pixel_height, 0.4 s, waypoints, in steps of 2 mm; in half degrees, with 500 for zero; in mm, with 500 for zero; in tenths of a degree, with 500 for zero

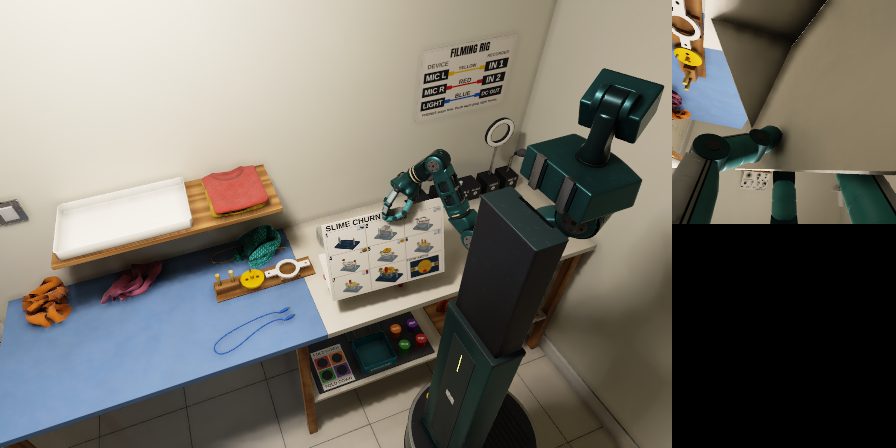R 139 1015 1132, -53 74 -41, 35 -26 -90, 0, tips 0 -11 152, 6 4 152, -4 2 151. Base. Camera 2196, -2 68 74, 100 2 0

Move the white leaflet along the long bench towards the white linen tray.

R386215591500500500529t500524485i471483474m528484475 B391500501
